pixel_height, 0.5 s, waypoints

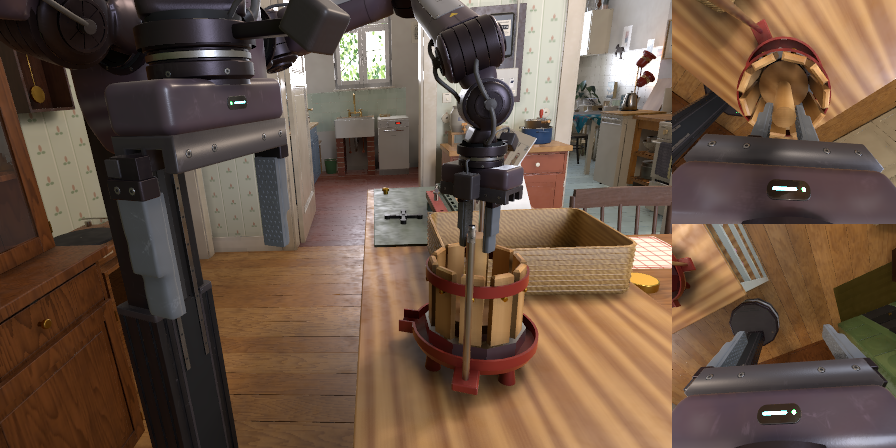R -83 111 275, 0 100 0, -42 0 -91, 110. L 207 241 609, 0 100 0, 62 0 -78, 31. Base. Camera 447, -2 31 95, 100 6 0

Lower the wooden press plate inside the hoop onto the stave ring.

R229257336500500500500 L475254183500500500469 B500500500
